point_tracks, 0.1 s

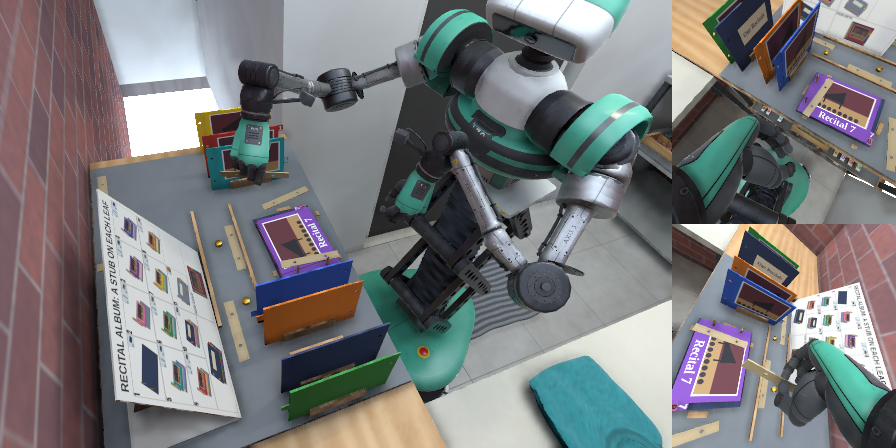R -175 -105 934, -19 52 83, -1 85 -53, 0, tips 18 37 106, 19 50 108, 7 45 63, -10 43 56, -22 41 51. L 127 -48 1011, -36 14 92, 26 -94 24, 12, tips 15 -33 124, 24 -60 125, 6 -60 125, -10 -40 66, -21 -39 60. Base. Camera 868, 11 -66 -74
0: (258.7, 139.5, 0.834)
1: (257.4, 172.8, 0.939)
2: (256.4, 179.8, 0.928)
3: (0.018, 0.037, 0.106)
4: (0.019, 0.050, 0.108)
5: (0.007, 0.045, 0.063)
6: (-0.010, 0.043, 0.056)
7: (-0.022, 0.041, 0.051)
10: (413.5, 193.2, 0.900)
11: (388.8, 197.2, 1.015)
12: (385.7, 209.4, 1.007)
13: (0.015, -0.033, 0.124)
14: (0.024, -0.060, 0.125)
15: (0.006, -0.060, 0.125)
16: (-0.010, -0.040, 0.066)
17: (-0.021, -0.039, 0.060)
base: (0.000, 0.000, 0.000)

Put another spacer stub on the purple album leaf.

0: (258.9, 139.5, 0.833)
1: (257.6, 172.8, 0.939)
2: (256.6, 179.8, 0.928)
3: (0.018, 0.045, 0.102)
4: (0.021, 0.044, 0.104)
5: (0.007, 0.045, 0.062)
7: (-0.021, 0.041, 0.052)
10: (413.8, 193.2, 0.900)
11: (389.0, 197.1, 1.014)
12: (385.9, 209.5, 1.007)
13: (0.014, -0.033, 0.124)
14: (0.024, -0.061, 0.126)
16: (-0.010, -0.040, 0.065)
base: (0.001, 0.005, -0.089)
